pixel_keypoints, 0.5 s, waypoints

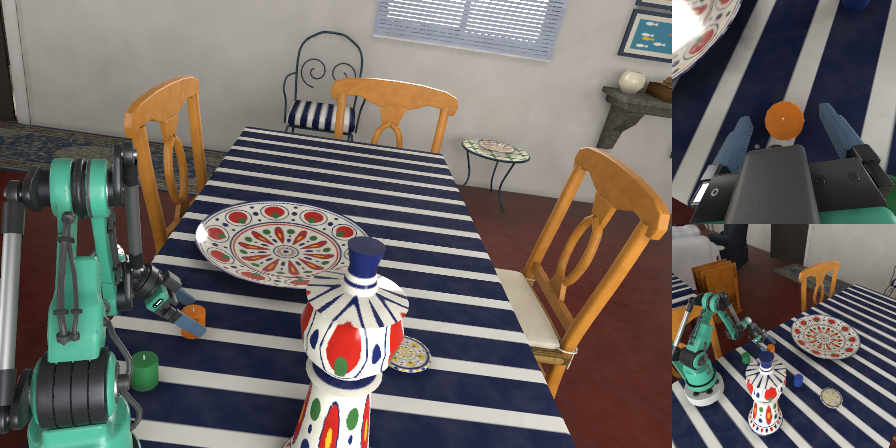R -244 152 889, 54 57 62, 43 45 -78, 76. Camera 598, 13 -89 -44

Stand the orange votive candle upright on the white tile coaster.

R307588511356626493363655528
